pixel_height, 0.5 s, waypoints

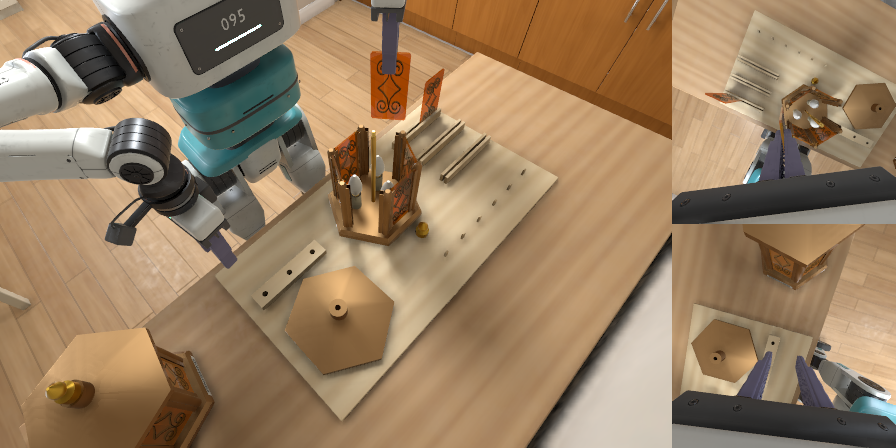R -256 567 296, 0 100 0, -79 0 62, 44. L 61 438 600, 0 100 1, -20 1 -98, 3. Base. Camera 781, -7 85 52, 100 8 0

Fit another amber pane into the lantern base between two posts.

R218250214500500500500 L382072332499508501497 B500500500
